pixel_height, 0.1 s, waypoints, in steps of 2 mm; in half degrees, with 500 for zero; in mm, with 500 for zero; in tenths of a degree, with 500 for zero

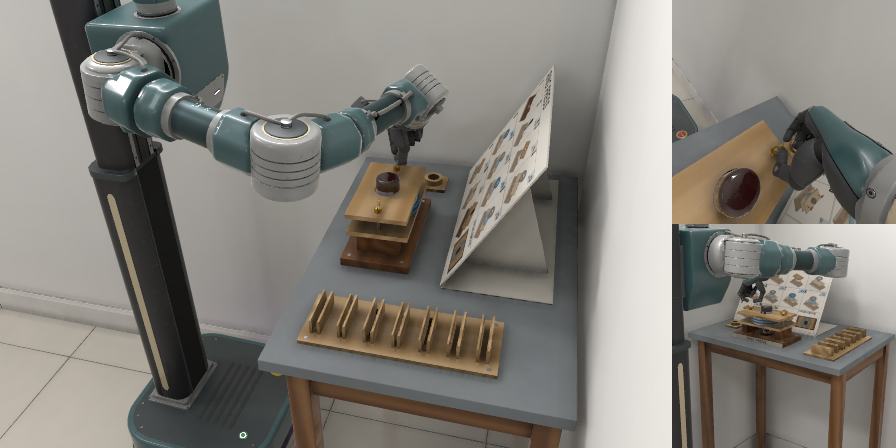R 89 631 1149, -2 100 6, -12 -6 99, 6, tips 17 32 107, 18 62 108, 6 44 74, -10 40 66, -22 39 60. Base. Camera 1540, -3 56 83, 100 5 0

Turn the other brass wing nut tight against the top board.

R396157454501452500499t501500500i500500500m500500499r500500500l500500500 B500500500
